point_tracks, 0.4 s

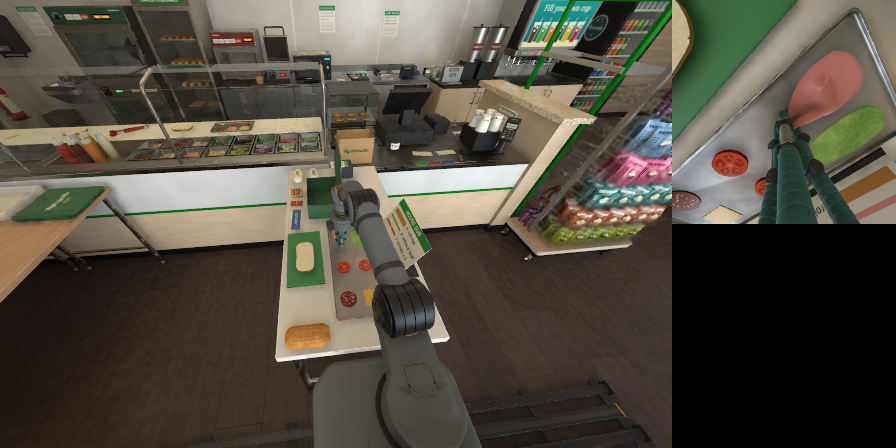R 24 96 1071, 0 71 70, -12 -70 70, 9. Camera 843, 0 -71 -71
0: (340.4, 225.4, 0.987)
1: (340.4, 245.3, 1.061)
2: (339.6, 240.7, 1.082)

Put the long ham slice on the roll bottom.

0: (340.5, 221.8, 0.973)
1: (340.5, 242.3, 1.047)
2: (339.7, 237.7, 1.067)
